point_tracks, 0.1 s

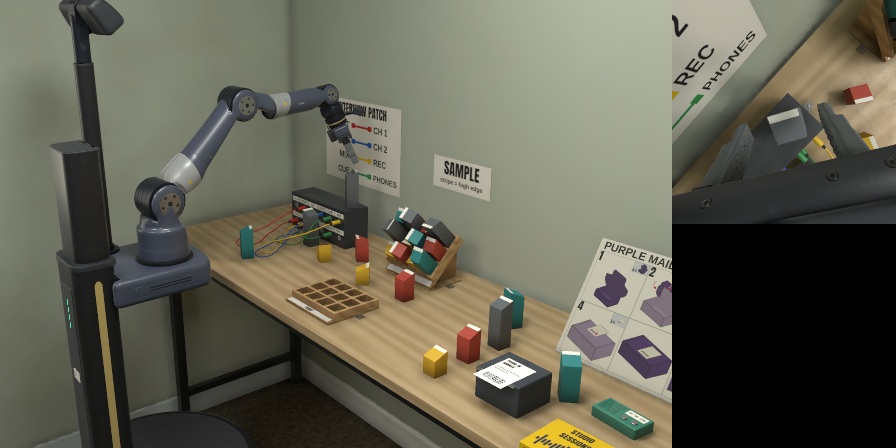R 57 -223 2499, 41 85 33, 10 32 -94, 68. Base. Camera 884, -1 -95 -31
0: (337.4, 123.6, 2.459)
1: (350.6, 152.8, 2.540)
2: (353.9, 159.0, 2.457)
base: (0.000, 0.000, 0.000)

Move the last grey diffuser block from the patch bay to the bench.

0: (337.2, 128.1, 2.464)
1: (350.5, 157.1, 2.545)
2: (353.7, 163.4, 2.462)
